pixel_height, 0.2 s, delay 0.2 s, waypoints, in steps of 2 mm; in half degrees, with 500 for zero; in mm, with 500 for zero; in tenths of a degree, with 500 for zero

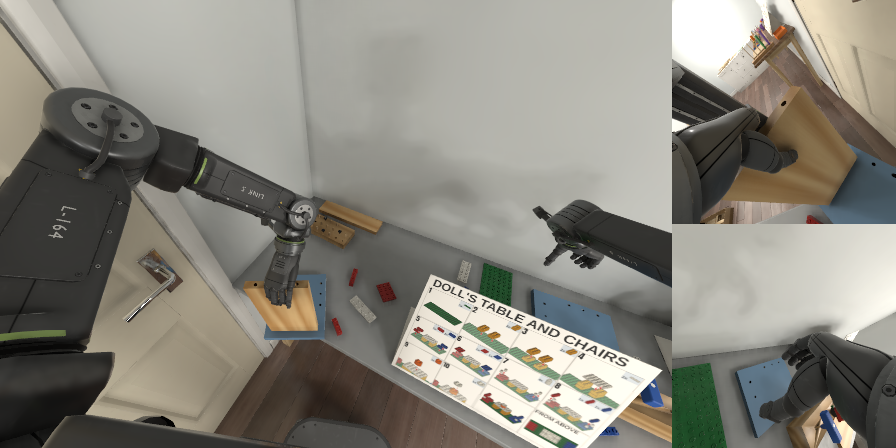R 589 529 362, 5 100 -1, 99 -5 14, 64, tips 13 1 104, 17 78 105, 3 77 105, -11 78 102, -23 79 90. L -127 520 272, 1 100 0, 34 0 94, 11, tips 18 -36 103, 18 -63 107, 3 -57 108, -11 -53 103, -23 -70 92. Base. Camera 1533, 0 73 68, 100 0 0

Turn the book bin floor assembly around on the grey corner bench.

R561259502500499501499t500500500i500500500m499500501r500500500l500501500 L280288509500499500489t500469482i500514498m501514496r500503499l500500500 B500500501
